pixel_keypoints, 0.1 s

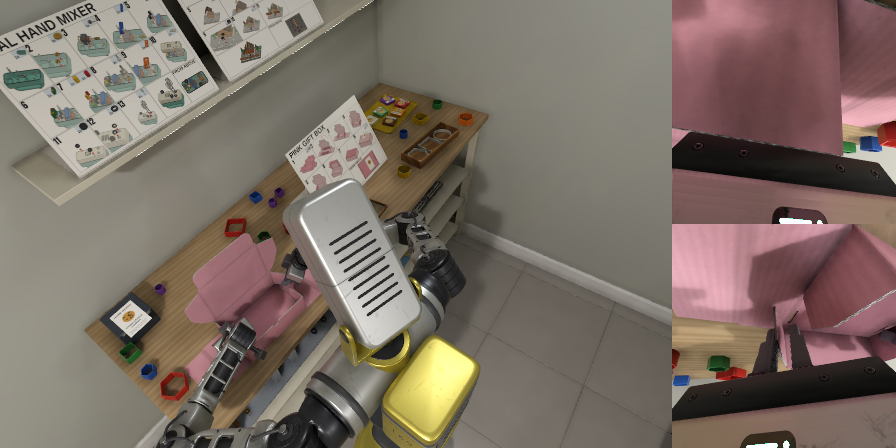R -160 177 1328, -44 54 72, -15 74 -65, 16. L -323 340 1237, -39 24 89, -66 60 -45, 2. Base. Camera 1133, -10 -66 -74

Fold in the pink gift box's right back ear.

R463554502450576499448586504 L400669507392672508395668505 B500500500
